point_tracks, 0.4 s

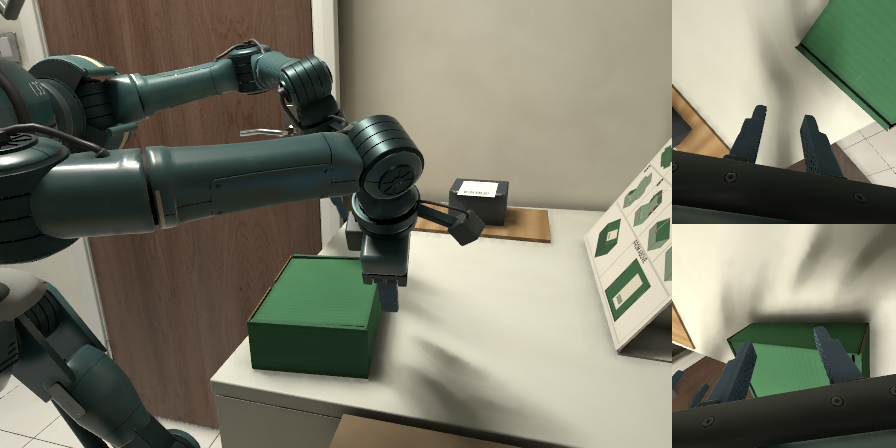R 70 68 618, 13 62 77, -15 78 -61, 60. L 31 -32 803, 36 83 44, -90 43 -8, 36. Base. Camera 382, -3 -94 -33
0: (386.2, 217.0, 0.526)
1: (393.6, 251.5, 0.643)
2: (388.4, 306.2, 0.594)
10: (327.4, 136.6, 0.750)
11: (338.6, 210.9, 0.800)
12: (369.8, 196.1, 0.805)
base: (0.000, 0.000, 0.000)

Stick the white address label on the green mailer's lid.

0: (386.3, 217.2, 0.526)
1: (393.7, 251.7, 0.643)
2: (388.4, 306.3, 0.594)
10: (364.4, 137.4, 0.813)
11: (386.8, 199.5, 0.872)
12: (408.6, 178.0, 0.881)
